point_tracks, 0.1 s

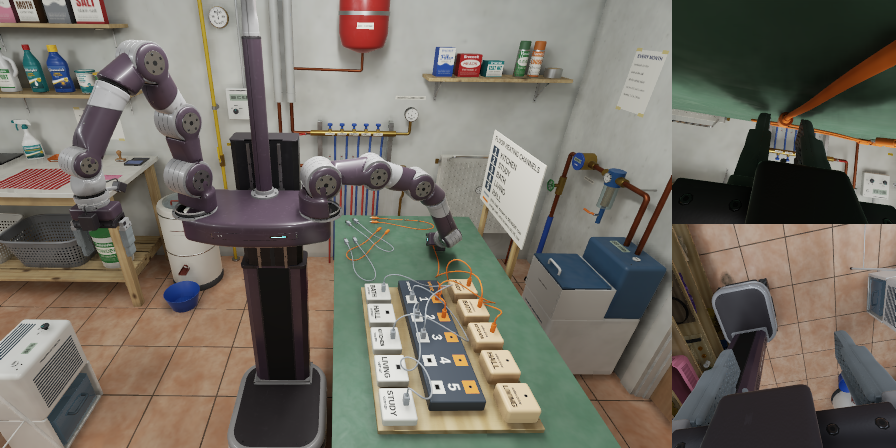R -558 63 919, -1 88 48, -100 -1 -1, 94. L 400 70 1545, -3 11 99, -100 0 -3, 27. Base. Camera 823, 1 -88 -48
0: (93.9, 204.6, 0.861)
1: (131.7, 248.7, 0.919)
2: (85.2, 248.2, 0.918)
10: (440.4, 237.8, 1.426)
11: (425.9, 239.8, 1.544)
12: (437.1, 239.8, 1.546)
base: (0.000, 0.000, 0.000)

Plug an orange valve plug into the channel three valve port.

0: (94.0, 204.6, 0.861)
1: (131.7, 248.7, 0.919)
2: (85.2, 248.2, 0.918)
10: (440.4, 238.3, 1.427)
11: (426.4, 240.3, 1.546)
12: (436.5, 240.2, 1.547)
